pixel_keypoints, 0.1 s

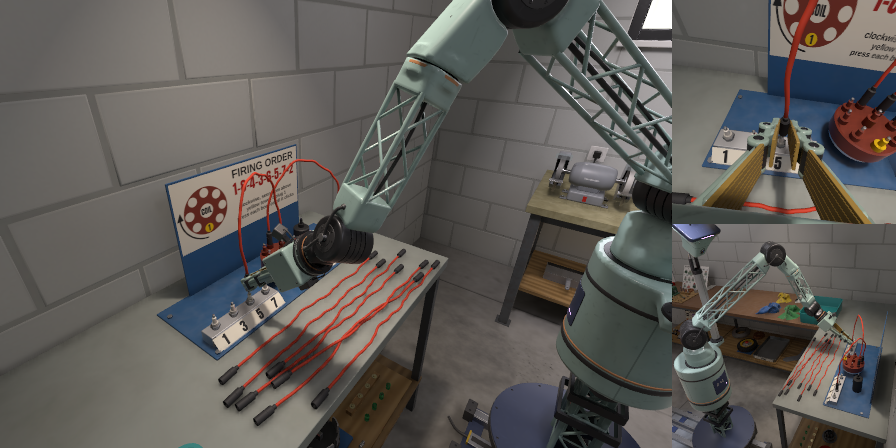R -207 141 881, -65 33 69, 58 -37 73, 15. Base. Camera 661, 2 -88 -47

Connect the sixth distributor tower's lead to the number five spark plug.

R444571505415590511420584499 B500500500
